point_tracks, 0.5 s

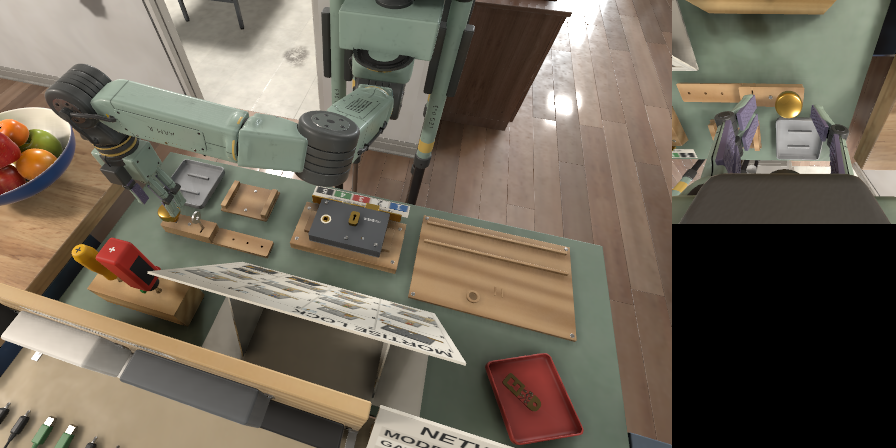R -365 -49 712, 2 56 83, -96 -22 18, 70. Base. Camera 687, -2 -54 -84
0: (127.1, 157.1, 0.613)
1: (176.6, 203.7, 0.704)
2: (138.7, 194.8, 0.719)
base: (0.000, 0.000, 0.000)

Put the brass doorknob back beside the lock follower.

0: (131.5, 161.1, 0.633)
1: (179.4, 205.1, 0.726)
2: (142.5, 196.3, 0.741)
